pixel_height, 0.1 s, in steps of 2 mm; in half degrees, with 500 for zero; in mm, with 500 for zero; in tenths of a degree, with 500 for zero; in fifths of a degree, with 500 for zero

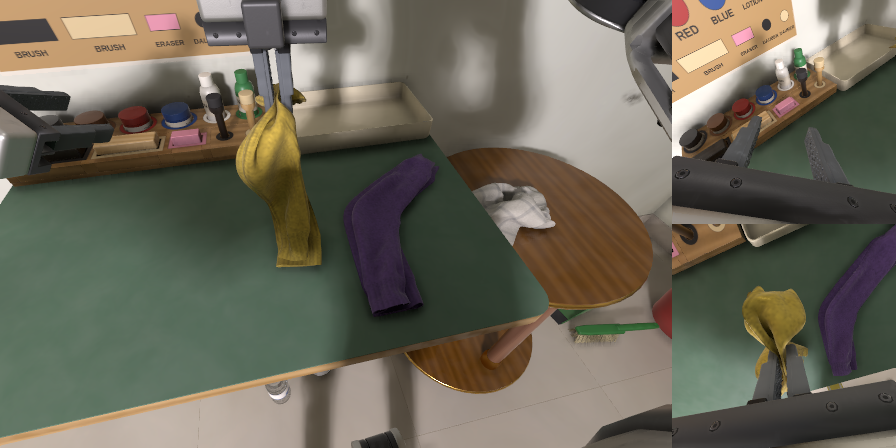R -66 188 352, 0 100 0, 100 0 9, 8. L -302 199 347, 19 48 86, 80 42 -42, 52. Base. Head -15 48. Camera 1149, 0 74 67, 100 0 0

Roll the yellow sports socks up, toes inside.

R278098485500490500498 L093105480510509502500 B500500500
